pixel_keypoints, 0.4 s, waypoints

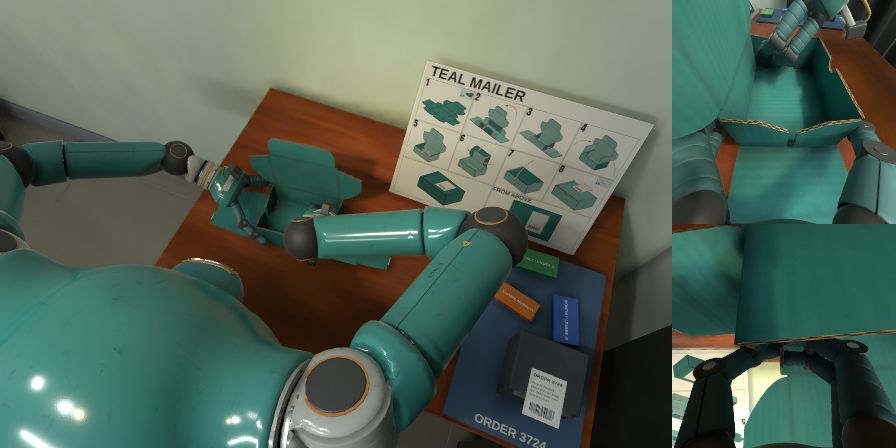R 2 -17 975, 24 -18 96, -94 -28 18, 0, tips 0 -11 130, 12 5 131, -12 4 129. L -134 -28 991, 86 47 21, -35 83 -44, 125, tips 0 74 143, 12 -68 147, -12 -67 147. Base. Camera 1644, -1 -46 -89

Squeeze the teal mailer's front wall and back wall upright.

R484502499503489500495486500t500516488i500488491m500488493 L391439500428513505451446495t500485504i500500500m500500500 B500500500
